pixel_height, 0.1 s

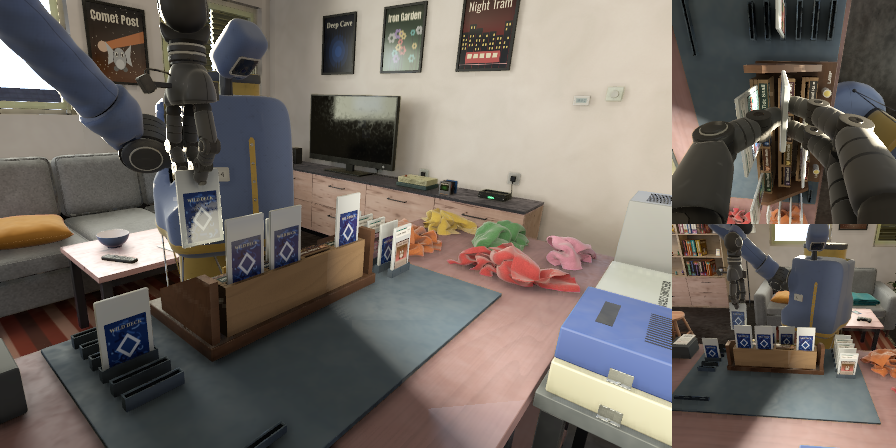R -239 120 696, 5 100 -7, -71 8 70, 1, tips 0 -12 176, 15 12 178, -15 12 178. Base. Camera 436, 1 28 96, 100 -4 0

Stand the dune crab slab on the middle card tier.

R232170314503499502499t500516493i500486494m500487495 B500500500
